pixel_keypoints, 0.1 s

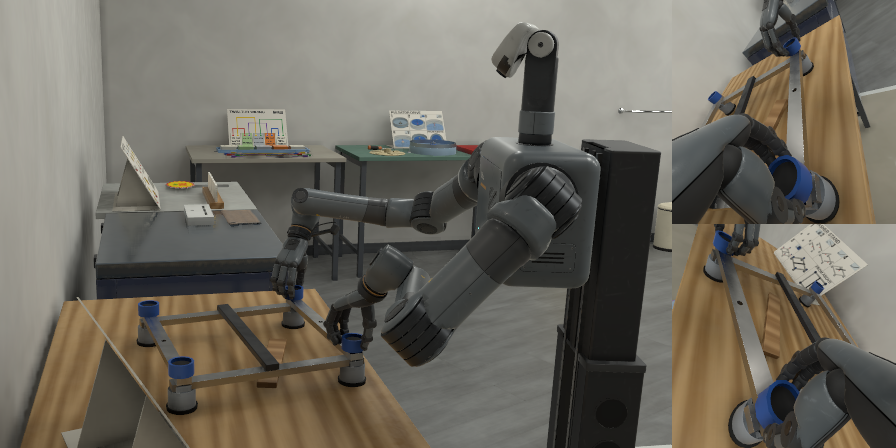R -112 174 2010, -3 97 22, -40 19 -90, 45, tips 15 16 123, 26 77 125, 6 78 124, -15 73 121. L 39 255 1670, -3 98 22, 74 16 -65, 44, tips 16 -17 123, 26 -77 124, 6 -77 124, -15 -72 121. Base. Camera 712, 3 -98 -22

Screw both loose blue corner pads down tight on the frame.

R458533500465595494450600507t503511499i499492499m500497500r500500500 L517595500520678499512667501t502488498i499508499m500505499r500501500
